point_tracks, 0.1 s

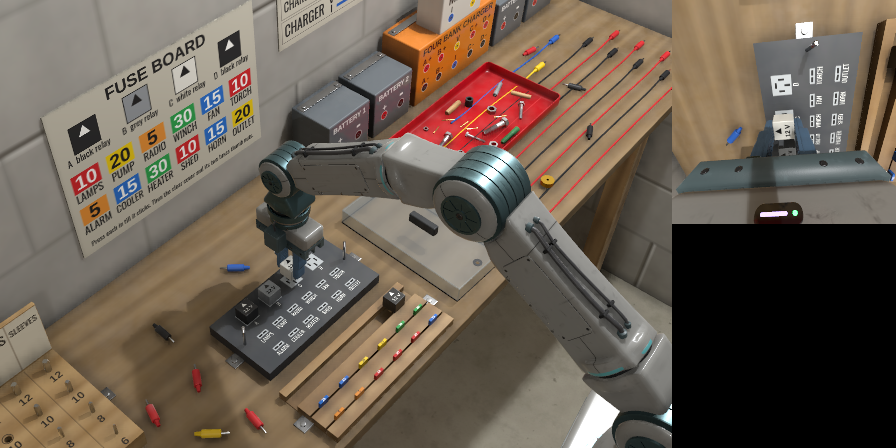R -78 71 1444, -2 69 72, 75 49 -44, 27. Base. Camera 1150, 1 -69 -72
0: (288.3, 215.6, 1.357)
1: (279.9, 257.5, 1.455)
2: (299.8, 271.3, 1.434)
base: (0.000, 0.000, 0.000)

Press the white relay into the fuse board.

0: (288.3, 217.0, 1.358)
1: (285.5, 262.6, 1.449)
2: (294.0, 268.5, 1.441)
